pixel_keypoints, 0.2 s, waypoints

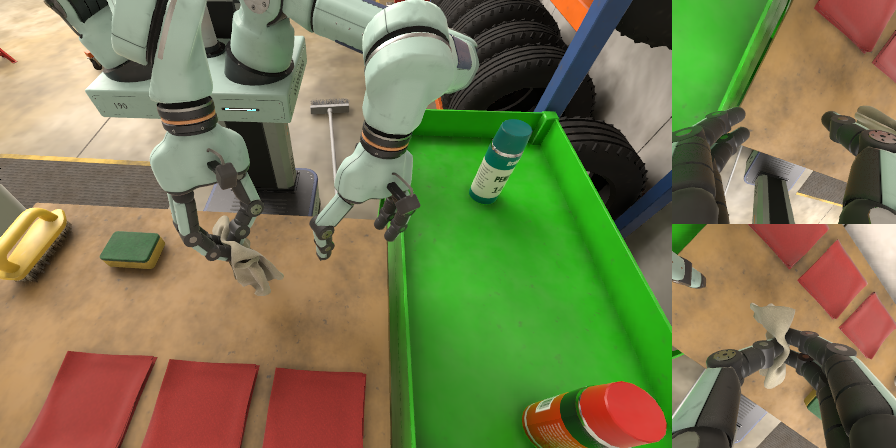R -164 26 482, 2 79 61, -80 37 -46, 0, tips 0 -11 176, 15 7 178, -15 7 178. L 35 21 531, -13 67 73, -86 29 -43, 100, tips 0 62 177, 15 -60 178, -15 -60 178. Camera 1345, -2 -60 -80

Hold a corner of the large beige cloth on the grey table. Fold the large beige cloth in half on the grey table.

R372417504394526490382534481t500527485i500479489m500478489 L535433499487536497550501501t500500500i500499500m500500500
